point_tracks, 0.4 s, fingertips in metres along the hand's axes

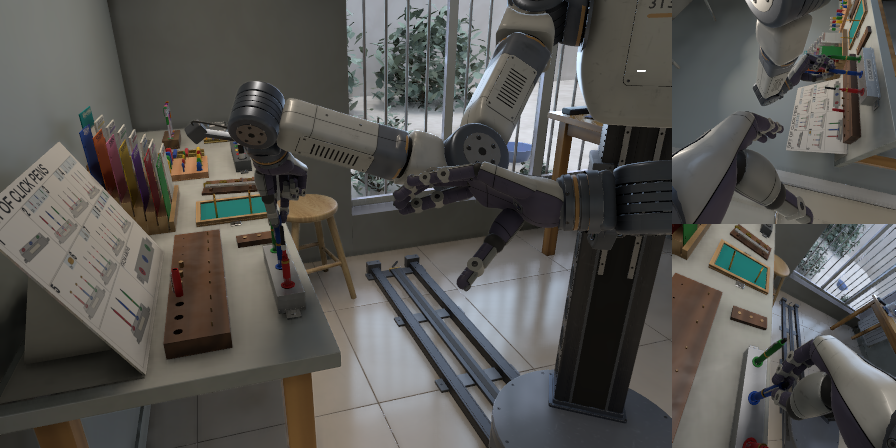R -103 -12 862, 3 92 38, 14 -39 91, 3, tips 15 38 124, 23 55 124, 6 58 125, -10 42 56, -22 41 51. L 114 19 572, -81 58 4, 49 72 -49, 96, tips 15 12 123, 21 -106 124, 4 -106 125, -13 -107 122, -28 -104 102. Base. Camera 453, -4 -92 -39
0: (269.5, 148.5, 0.816)
1: (273.6, 218.9, 0.851)
2: (277.0, 213.9, 0.872)
3 thumb: (0.015, 0.038, 0.124)
4 index: (0.023, 0.055, 0.124)
5 middle: (0.006, 0.058, 0.125)
6 ring: (-0.010, 0.042, 0.056)
7 little: (-0.022, 0.041, 0.051)
10: (520.7, 178.5, 0.567)
11: (465.4, 278.3, 0.543)
12: (406.1, 204.0, 0.600)
13 thumb: (0.015, 0.012, 0.123)
14 index: (0.021, -0.106, 0.124)
15 middle: (0.004, -0.106, 0.125)
16 ring: (-0.013, -0.107, 0.122)
17 little: (-0.028, -0.104, 0.102)
base: (0.000, 0.000, 0.000)

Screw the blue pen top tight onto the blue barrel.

0: (268.9, 148.9, 0.813)
1: (272.8, 218.8, 0.852)
2: (278.1, 214.5, 0.869)
3 thumb: (0.016, 0.043, 0.122)
4 index: (0.022, 0.053, 0.123)
5 middle: (0.006, 0.053, 0.123)
6 ring: (-0.011, 0.043, 0.056)
10: (520.7, 178.4, 0.567)
11: (465.4, 278.2, 0.543)
12: (406.1, 203.8, 0.601)
